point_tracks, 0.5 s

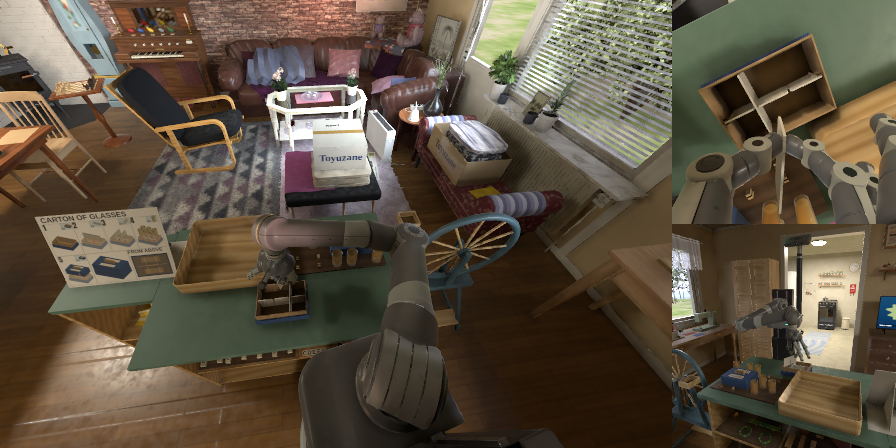R -198 191 847, -12 61 78, -93 -34 13, 0, tips 0 -12 175, 30 99 175, 0 8 177, -30 95 176. Base. Camera 915, 0 -66 -75
0: (276.0, 260.8, 0.753)
1: (281.0, 278.8, 0.846)
2: (275.8, 276.6, 0.848)
3: (0.000, -0.012, 0.175)
4: (0.030, 0.099, 0.175)
5: (0.000, 0.008, 0.177)
6: (-0.030, 0.095, 0.176)
base: (0.000, 0.000, 0.000)

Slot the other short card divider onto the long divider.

0: (268.3, 272.0, 0.729)
1: (274.7, 289.7, 0.820)
2: (268.7, 289.5, 0.818)
3: (0.000, 0.002, 0.168)
5: (0.000, -0.014, 0.166)
